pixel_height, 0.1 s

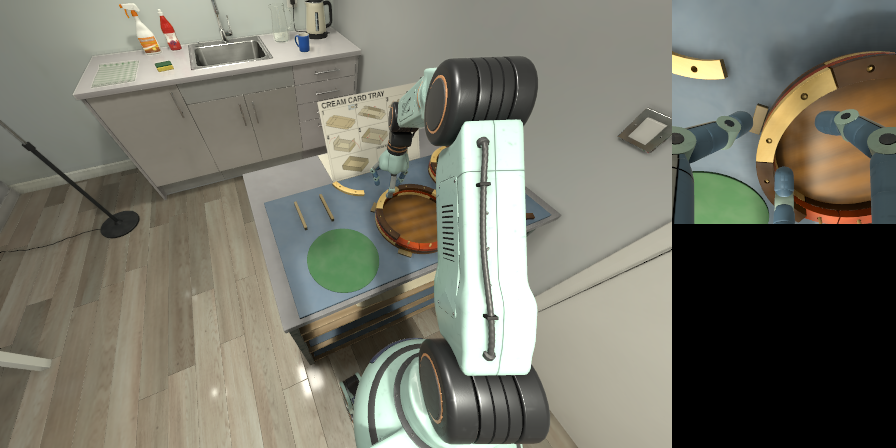R 179 591 609, -1 100 0, 84 1 -54, 59, tips 0 -38 147, 33 19 147, -32 19 146. Base. Head -22 53. Camera 696, 0 80 60, 100 0 0

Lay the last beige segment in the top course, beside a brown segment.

R379180118500463500501t500500500i501500500m499500500 B500500500
